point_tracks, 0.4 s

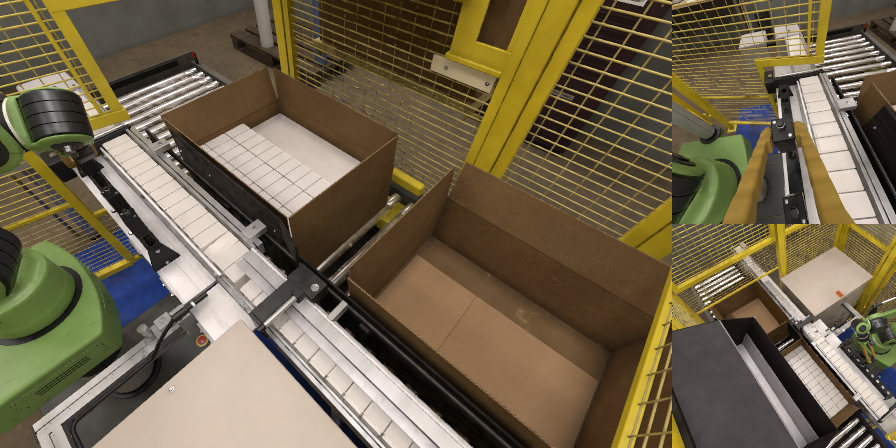R -575 -152 710, -54 5 84, 65 -60 46, 29. Camera 1515, 0 -61 -79
0: (71.0, 141.3, 0.610)
1: (68.1, 160.8, 0.699)
2: (90.3, 149.9, 0.722)

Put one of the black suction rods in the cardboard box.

0: (70.0, 105.8, 0.587)
1: (87.2, 124.6, 0.695)
2: (95.6, 119.7, 0.701)
